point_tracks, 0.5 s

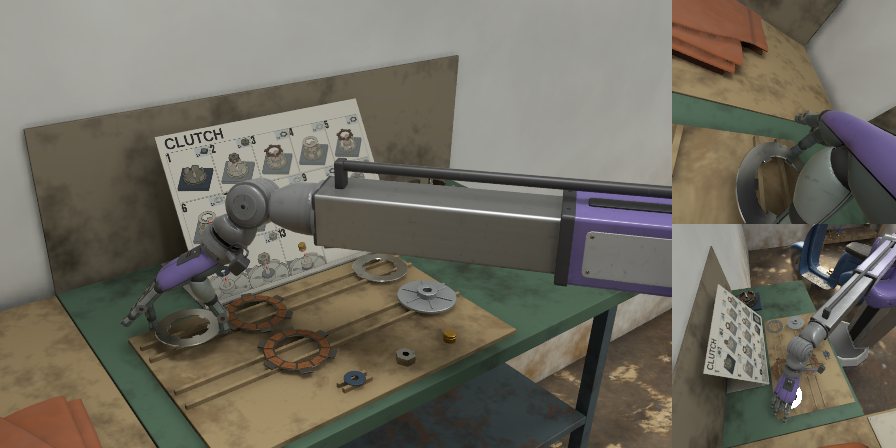R -231 155 1071, -3 90 44, -100 -2 -3, 93, tips 16 -13 120, 25 130 103, 4 95 125, -15 127 108, -32 110 92. Base. Camera 656, 1 -90 -44
0: (177.0, 255.9, 1.018)
1: (220.1, 325.9, 1.072)
2: (145.1, 325.0, 1.069)
3: (0.016, -0.013, 0.120)
4: (0.025, 0.130, 0.103)
5: (0.004, 0.095, 0.125)
6: (-0.015, 0.127, 0.108)
7: (-0.032, 0.110, 0.092)
base: (0.000, 0.000, 0.000)

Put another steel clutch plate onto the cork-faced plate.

0: (175.8, 244.4, 1.010)
1: (219.3, 315.5, 1.064)
2: (143.7, 314.6, 1.061)
3: (0.014, -0.005, 0.122)
5: (0.004, 0.084, 0.125)
